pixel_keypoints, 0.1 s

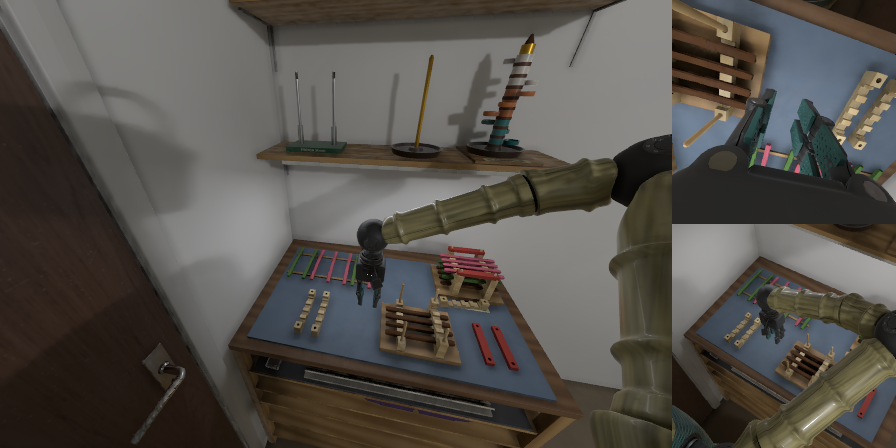R 101 228 705, 2 86 51, -98 -9 19, 32. Base. Camera 694, 0 -86 -51

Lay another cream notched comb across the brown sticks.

R516563520523607519507603518 B500500500
